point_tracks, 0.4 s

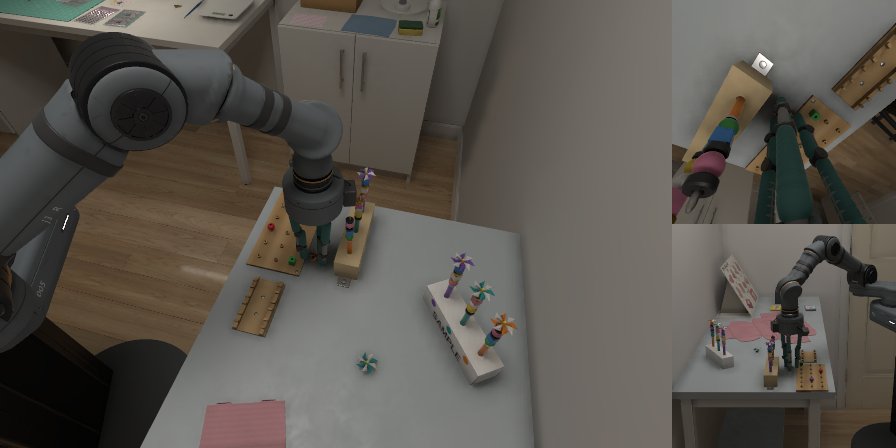R -41 56 767, -2 64 76, -41 69 -60, 31. Base. Camera 647, 1 -64 -77
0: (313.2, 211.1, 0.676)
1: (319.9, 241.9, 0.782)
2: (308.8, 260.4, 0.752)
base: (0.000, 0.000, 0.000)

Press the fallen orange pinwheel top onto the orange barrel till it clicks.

0: (313.1, 209.5, 0.672)
1: (316.6, 246.0, 0.770)
2: (312.1, 253.5, 0.758)
